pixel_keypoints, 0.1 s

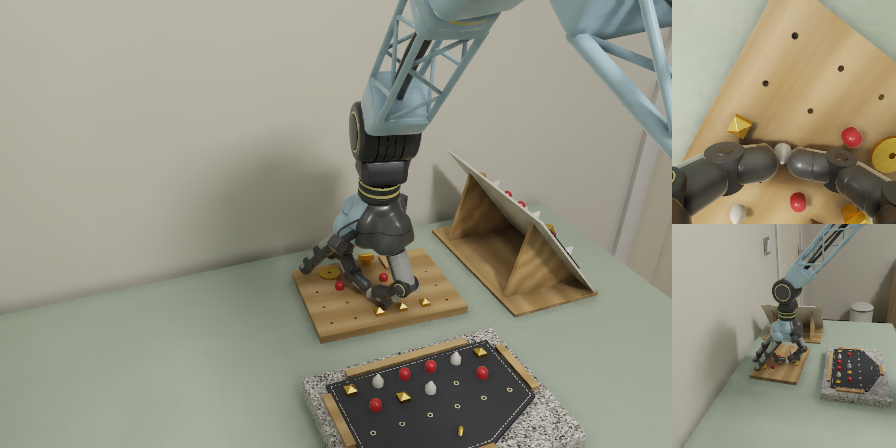R 54 106 1011, -4 84 55, -73 -39 55, 6, tips 0 -17 158, 30 113 166, 0 13 160, -30 112 167. Camera 640, 0 -86 -52

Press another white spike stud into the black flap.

R540486477539588481529579478t500508496i500492505m500488494r500492505
